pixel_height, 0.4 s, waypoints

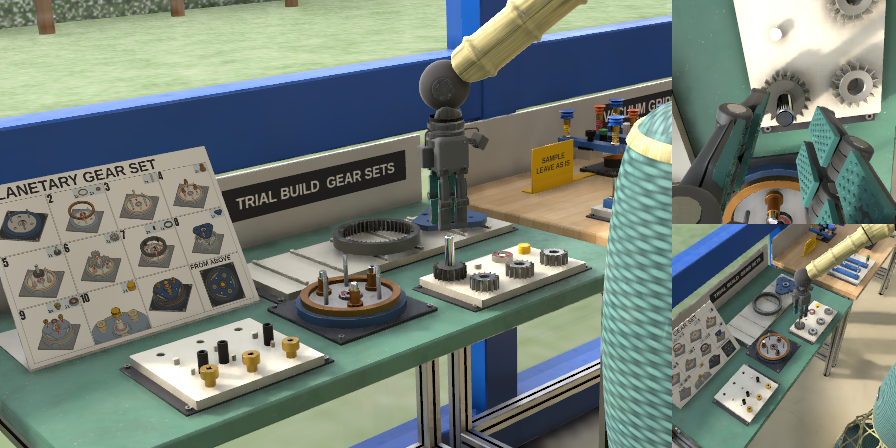R 172 481 1658, 0 100 0, 23 0 -97, 34. Camera 615, -2 28 96, 100 6 0

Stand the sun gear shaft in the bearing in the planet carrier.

R448242085500501500500
